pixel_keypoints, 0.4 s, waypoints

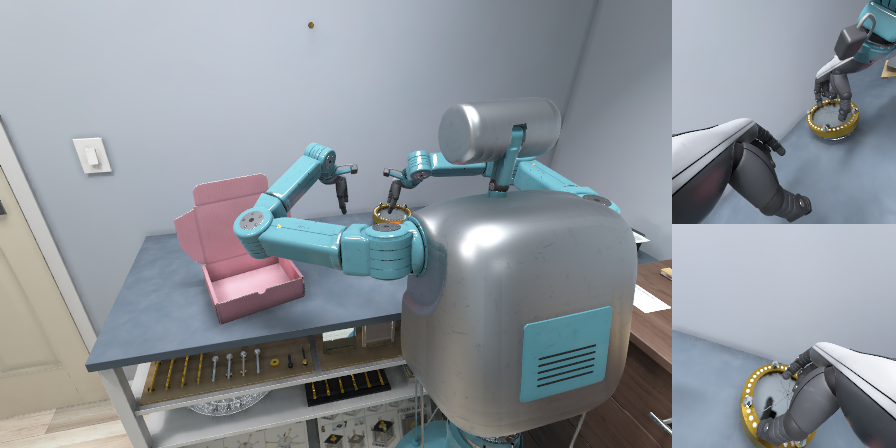R 188 -67 1255, -28 82 49, 10 -48 87, 44, tips 15 6 124, 15 87 125, 6 44 74. L 28 -64 1149, 24 86 45, -10 48 -87, 44, tips 15 -6 124, 15 -87 126, 6 -44 74. Base. Camera 644, -1 -88 -48

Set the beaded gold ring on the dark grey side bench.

R590424533577474532573464523t500500500i500500500m500501500 L520421595533473593530459595t500500500i500500500m500500499 B500500500
